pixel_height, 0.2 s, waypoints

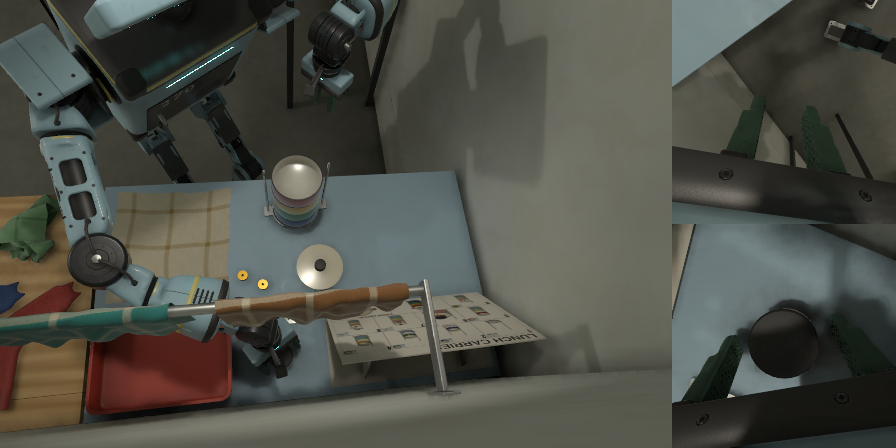R -23 1082 72, 24 94 -25, -76 2 -65, 82. L 57 855 650, 0 100 0, -78 0 62, 34. Base. Camera 1106, 9 93 36, 99 -10 0

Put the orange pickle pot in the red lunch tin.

R281356018500500500500 L323100251500500500500 B500500500
